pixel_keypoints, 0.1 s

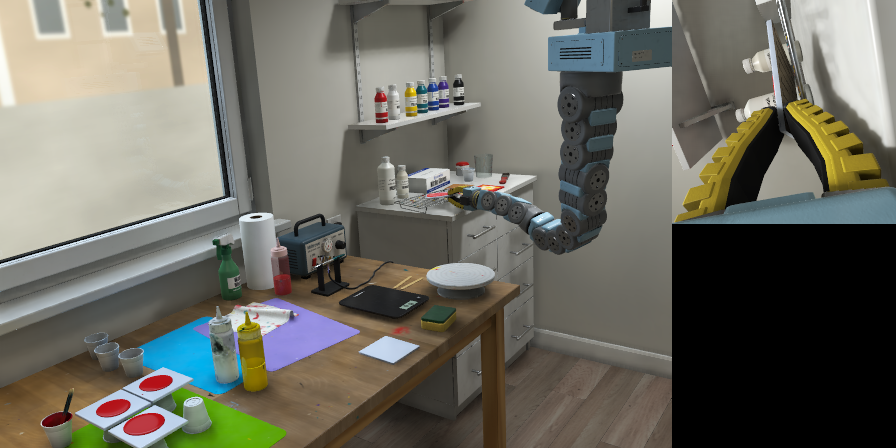R 438 -109 2424, -56 -14 82, 10 97 23, 3. Base. Camera 716, -8 -96 -26

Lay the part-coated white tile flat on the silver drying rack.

R636458500613457502613462500 B500500500
